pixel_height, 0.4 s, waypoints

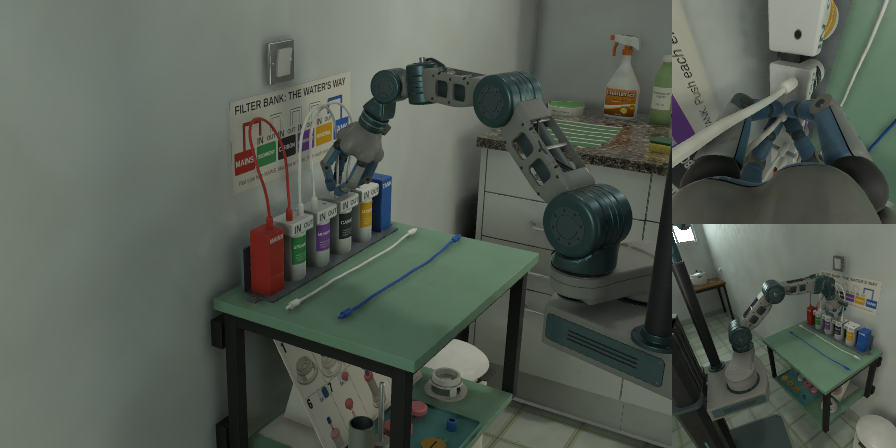R 9 550 1764, -42 89 19, 21 30 -93, 8, tips 0 -15 156, 13 0 156, 0 12 157, -14 0 157. Camera 719, 0 34 94, 100 -1 0

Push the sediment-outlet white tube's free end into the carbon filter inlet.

R338188161500500499492t500526483i465498472m500463469r538498470
